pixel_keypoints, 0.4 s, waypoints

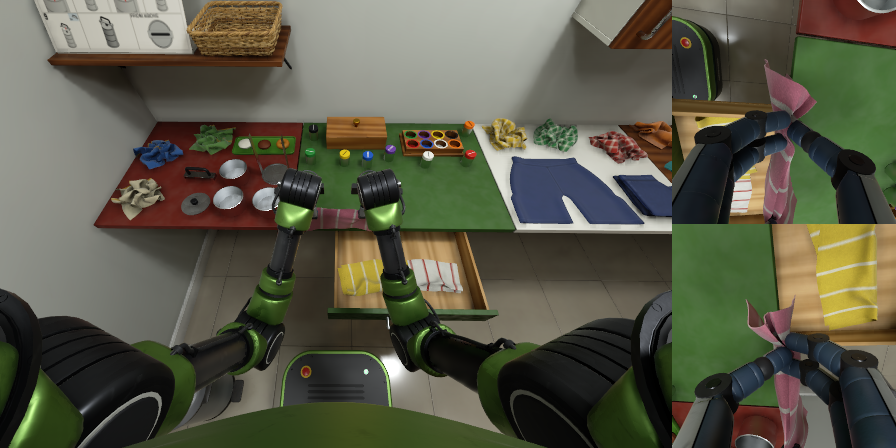R 85 -41 757, -1 42 91, 0 91 -42, 0, tips 0 -2 141, 12 10 145, -12 2 144. L -73 -41 756, 0 43 91, 0 -91 43, 0, tips 0 11 147, 12 -3 142, -12 -4 142. Base. Head 0 57. Camera 1565, 0 -54 -84

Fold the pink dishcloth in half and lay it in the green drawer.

R536472460531496468531505469t500514493i500484493m500487494 L473473459477496468477505469t500494498i500504498m500504498 B500499500 E504503
